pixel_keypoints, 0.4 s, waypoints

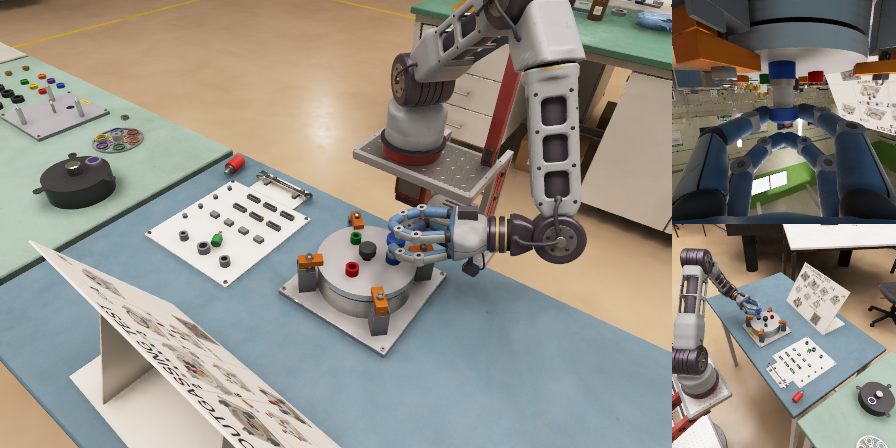R 107 14 798, -95 -2 32, -26 62 -74, 26, tips 17 -21 146, 18 21 146, -18 5 145, -18 -4 145. Base. Camera 665, 2 -77 -64

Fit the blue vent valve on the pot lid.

R632517503562503494559521508t501532483i500455472m500459467r500541467 B500500500
